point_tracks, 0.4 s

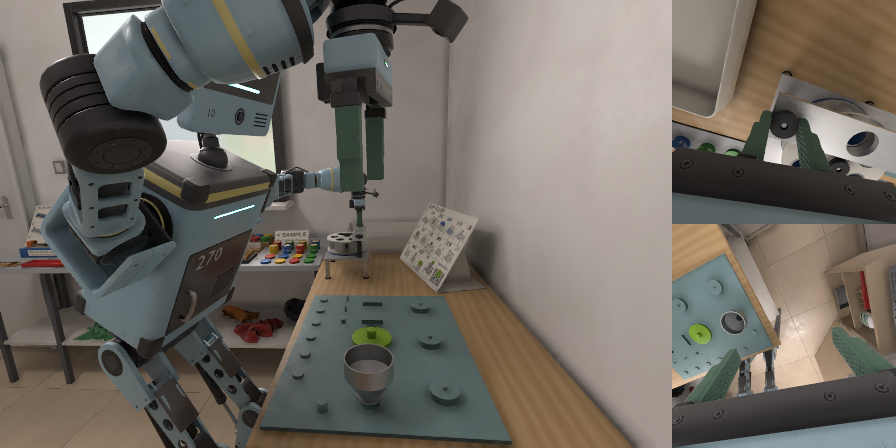R 32 -55 359, 5 98 21, -29 21 -93, 110. L 111 -2 1562, 5 98 21, 3 21 -98, 31. Base. Camera 517, -4 -98 -21
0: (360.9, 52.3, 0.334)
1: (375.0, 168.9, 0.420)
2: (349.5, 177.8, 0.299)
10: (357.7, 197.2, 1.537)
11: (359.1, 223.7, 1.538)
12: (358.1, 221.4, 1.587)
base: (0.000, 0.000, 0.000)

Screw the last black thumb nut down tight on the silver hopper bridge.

0: (361.0, 52.1, 0.334)
1: (375.1, 168.7, 0.420)
2: (349.7, 177.4, 0.299)
10: (357.6, 197.2, 1.538)
11: (356.1, 223.4, 1.548)
12: (361.1, 221.7, 1.577)
